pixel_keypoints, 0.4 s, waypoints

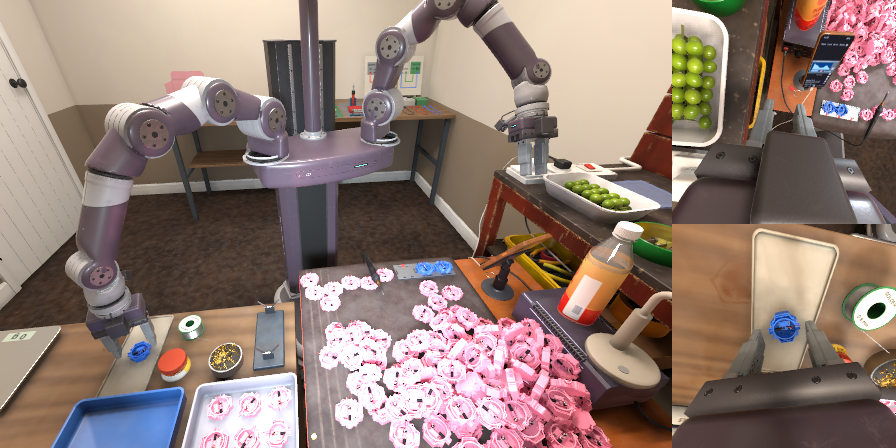R -454 272 679, -1 84 54, 88 -25 40, 58. L 482 -131 733, 7 100 6, -99 7 -13, 30. Base. Camera 1303, 0 -84 -54

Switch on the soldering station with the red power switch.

R282632513285694514320675510 L693344500 B500500500
